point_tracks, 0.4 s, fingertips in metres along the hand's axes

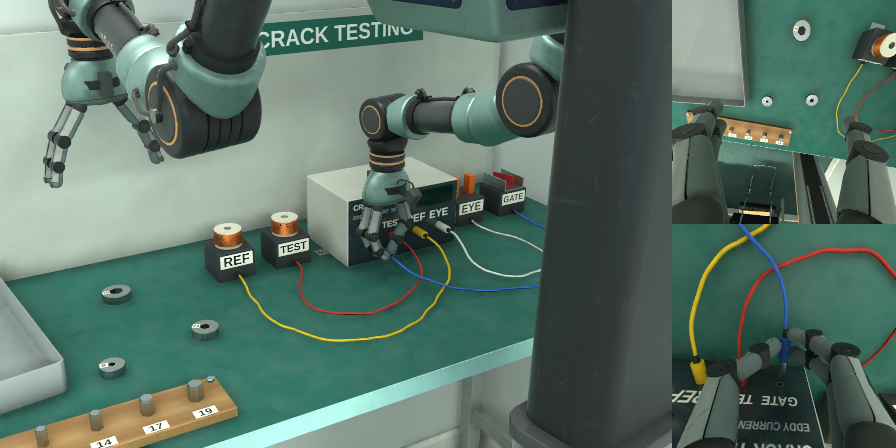R 88 43 1363, 2 93 36, -81 23 -55, 6, tips 0 -11 144, 12 12 146, -12 13 146. L -318 -83 1086, 1 92 38, 79 -24 56, 126, tips 0 75 145, 12 -74 147, -12 -74 147. Base. Camera 616, 0 -92 -38
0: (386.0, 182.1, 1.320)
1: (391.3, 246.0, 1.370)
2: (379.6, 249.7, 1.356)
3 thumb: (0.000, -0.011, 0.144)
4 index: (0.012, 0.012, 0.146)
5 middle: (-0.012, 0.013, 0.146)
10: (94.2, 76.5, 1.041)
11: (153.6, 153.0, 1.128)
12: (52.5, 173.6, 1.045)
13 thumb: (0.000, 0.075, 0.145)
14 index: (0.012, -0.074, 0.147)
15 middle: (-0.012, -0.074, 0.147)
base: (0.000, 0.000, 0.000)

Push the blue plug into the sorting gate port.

0: (383.6, 179.9, 1.328)
1: (387.7, 244.0, 1.377)
2: (378.7, 246.7, 1.366)
3 thumb: (0.000, 0.000, 0.139)
4 index: (0.012, 0.002, 0.142)
5 middle: (-0.012, 0.003, 0.142)
10: (94.0, 76.7, 1.041)
11: (153.4, 153.1, 1.128)
12: (52.3, 173.8, 1.045)
